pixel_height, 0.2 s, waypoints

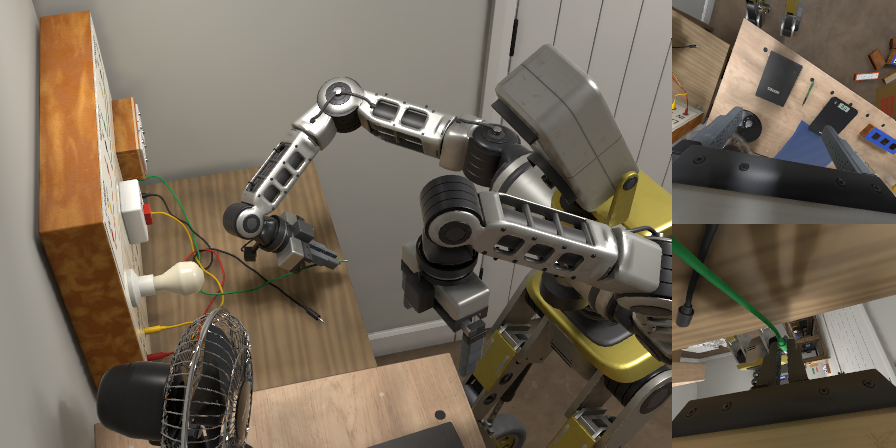R -40 1314 1185, 74 66 13, -17 0 99, 10. L 106 895 686, 0 100 0, 50 0 -87, 110. Base. Camera 1367, -2 72 70, 100 2 0

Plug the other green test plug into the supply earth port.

R324255063499519499490 L438330472 B500500500
